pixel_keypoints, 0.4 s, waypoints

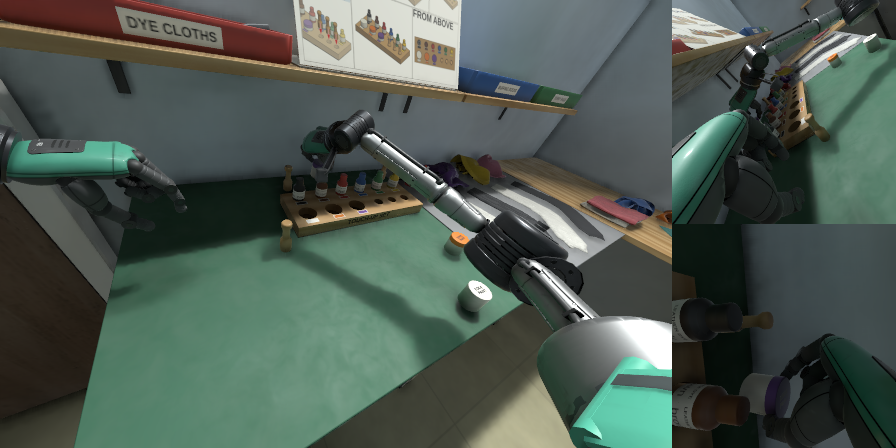R -45 -173 638, 9 22 97, -86 -47 19, 25, tips 15 20 124, 16 74 125, 6 45 63, -10 42 56, -22 42 51. L -257 -15 330, 20 59 79, -81 55 -20, 21, tips 15 -22 124, 15 -71 125, 6 -44 75, -10 -40 66, -22 -39 59. Base. Head -28 20. Camera 1106, 17 -76 -62

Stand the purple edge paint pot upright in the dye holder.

R493347378501395406492387400t501514498i501488498m500500500r499499501l501499501 L234378498311496498340471500t500499500i500500500m500500500r500500500l500500500 E500500
